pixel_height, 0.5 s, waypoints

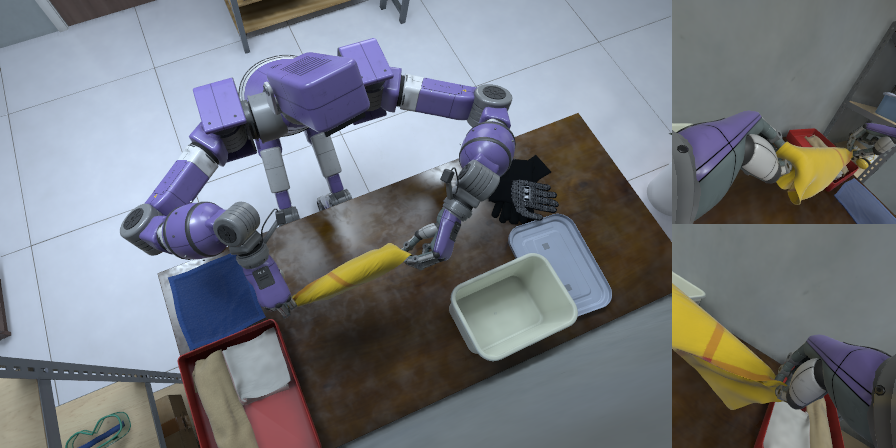R -112 957 182, 13 98 -13, 39 -17 -90, 0, tips 16 43 122, 23 58 125, 6 56 124, -10 43 56. L 148 928 279, -81 57 -15, -15 5 99, 0, tips 15 -45 122, 24 -57 125, 6 -51 123, -10 -43 56. Base. Camera 1200, 0 94 35, 100 0 0

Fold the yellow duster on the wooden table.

R286299233500500500501t501508497i499495498m500497499r499499500 L402252283496496493501t501493497i499506498m500501500r500500500 B500500500
